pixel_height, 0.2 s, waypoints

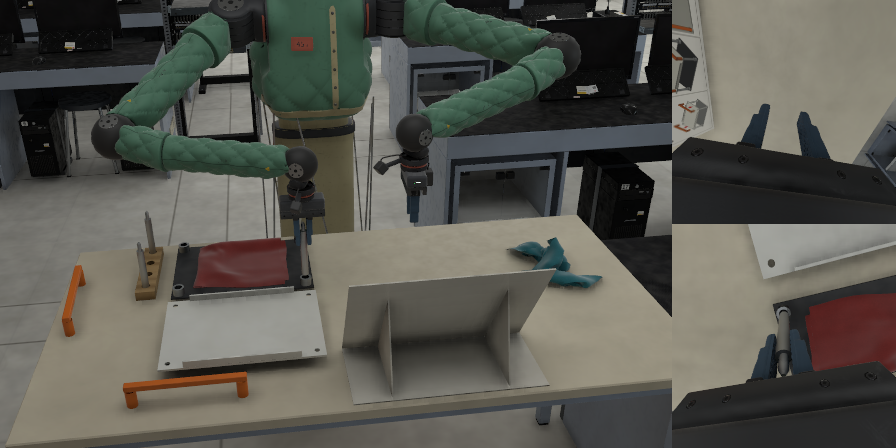R -104 891 1644, 0 100 0, -99 0 -12, 17. L 168 802 1605, 0 100 0, -6 0 100, 38. Base. Camera 1029, -1 46 89, 100 2 0

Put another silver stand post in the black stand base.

R303240133500500500483 L412212227500500500500 B500500500
